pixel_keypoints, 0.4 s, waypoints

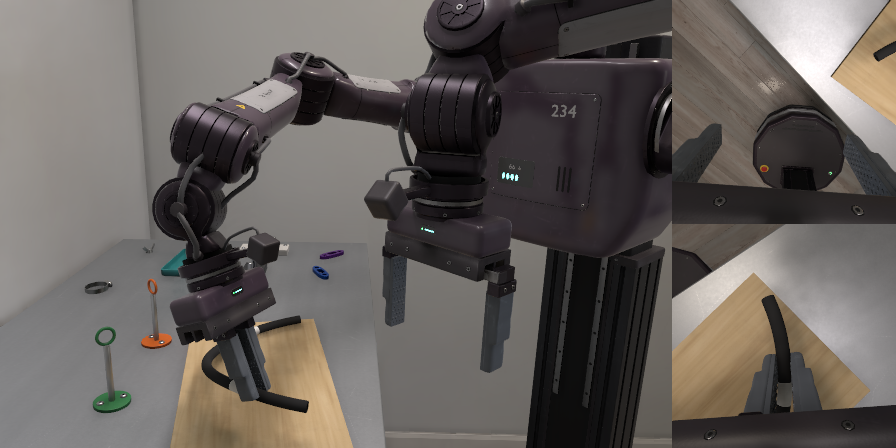R -92 179 628, 32 95 5, -50 22 -84, 11. L 100 105 545, -1 97 25, -63 -20 75, 110. Camera 407, 1 -97 -25

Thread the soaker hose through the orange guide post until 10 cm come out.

R372561525409709502388721515 L609480500
